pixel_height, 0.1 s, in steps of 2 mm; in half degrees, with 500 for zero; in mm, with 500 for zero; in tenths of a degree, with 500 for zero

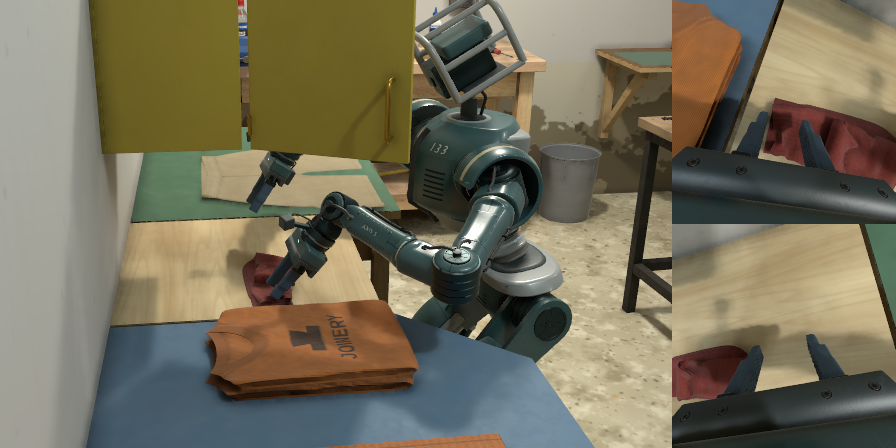R -186 697 1958, -53 84 -15, -19 6 98, 57. L -116 763 1639, -63 78 -6, -21 -9 97, 42. Base. Camera 1622, 0 36 93, 100 -1 0

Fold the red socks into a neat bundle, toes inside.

R248195463503499507500 L274293421500500500500 B500500500
